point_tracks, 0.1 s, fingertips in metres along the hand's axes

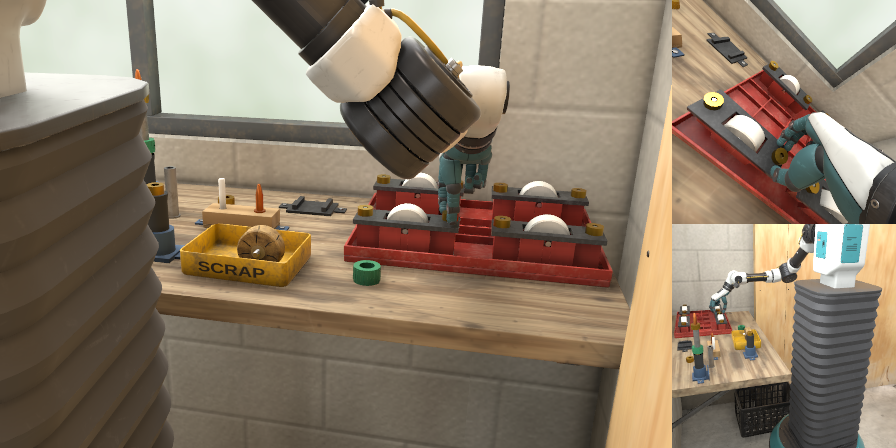R 180 -21 1026, -1 94 33, 8 -33 94, 31, tips 14 24 124, 23 70 125, 6 70 125, -10 40 66, -21 39 60. Base. Camera 406, 1 -94 -34
0: (455.1, 134.1, 0.986)
1: (450.8, 214.8, 1.002)
2: (448.1, 204.6, 1.050)
3 thumb: (0.014, 0.024, 0.124)
4 index: (0.023, 0.070, 0.125)
5 middle: (0.006, 0.070, 0.125)
6 ring: (-0.010, 0.040, 0.066)
7 little: (-0.021, 0.039, 0.060)
base: (0.000, 0.000, 0.000)

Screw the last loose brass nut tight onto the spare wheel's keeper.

0: (456.4, 134.5, 0.986)
1: (457.8, 215.0, 1.003)
2: (444.0, 205.1, 1.050)
3 thumb: (0.014, 0.023, 0.124)
6 ring: (-0.010, 0.040, 0.065)
7 little: (-0.021, 0.039, 0.059)
